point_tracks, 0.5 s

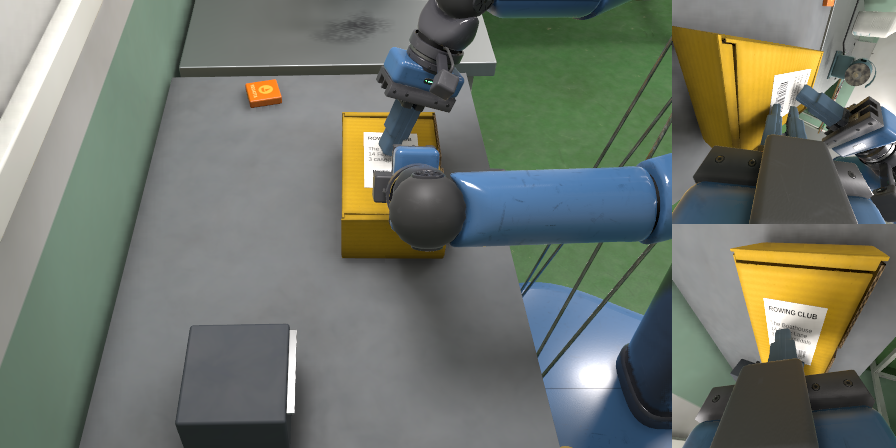R 73 -110 943, -36 77 52, 91 15 40, 0. L 89 -64 902, 0 -23 97, 3 -97 -23, 11. Base. Camera 1504, -1 -69 -73
0: (427.2, 63.1, 0.881)
1: (382.6, 140.7, 0.939)
2: (395.6, 143.6, 0.947)
10: (414.4, 190.7, 0.785)
11: (404.5, 161.6, 0.898)
12: (403.1, 185.5, 0.905)
base: (0.000, 0.000, 0.000)

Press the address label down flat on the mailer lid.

0: (433.4, 72.6, 0.879)
1: (388.3, 149.8, 0.937)
2: (401.3, 152.7, 0.945)
10: (423.2, 187.4, 0.767)
11: (408.7, 142.6, 0.875)
12: (407.0, 197.1, 0.892)
